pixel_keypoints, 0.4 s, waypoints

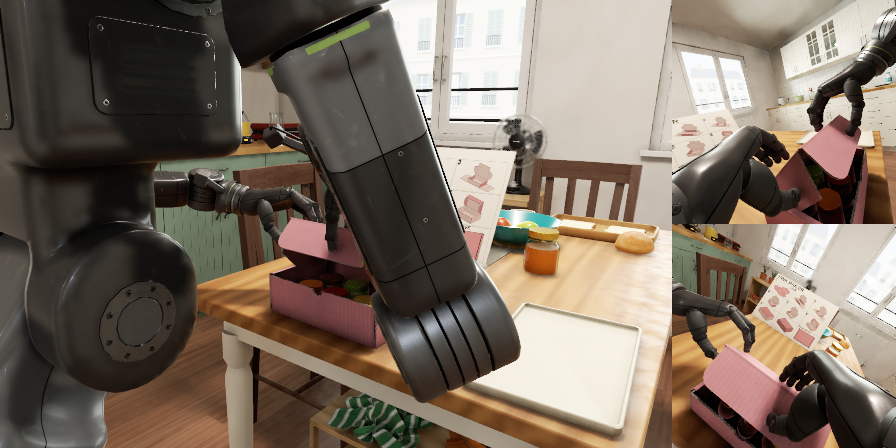R 11 18 796, -11 87 48, 48 -38 79, 47, tips 16 16 124, 21 77 125, 4 78 125, -13 78 122, -28 80 109. L -64 21 909, 57 78 -24, -82 57 -7, 43, tips 15 -17 125, 21 -73 125, 4 -77 125, -12 -78 122, -27 -79 109. Base. Camera 353, 1 -97 -22

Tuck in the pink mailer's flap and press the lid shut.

R504450482495560506513521503t498500500i500500500m500499500r500499500l500500500 L431441499450531499480499500t500500500i500497500m500500500r500500500l500500500 B500500500
